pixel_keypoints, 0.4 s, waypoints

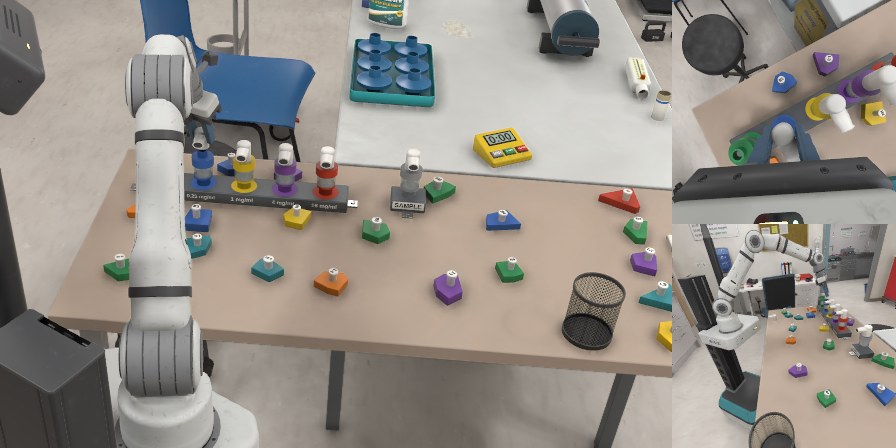R -283 -189 1891, 11 58 81, 89 30 -34, 31. Base. Camera 1109, 5 -81 -58

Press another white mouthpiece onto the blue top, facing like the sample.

R353319506359374505373381508 B500500500
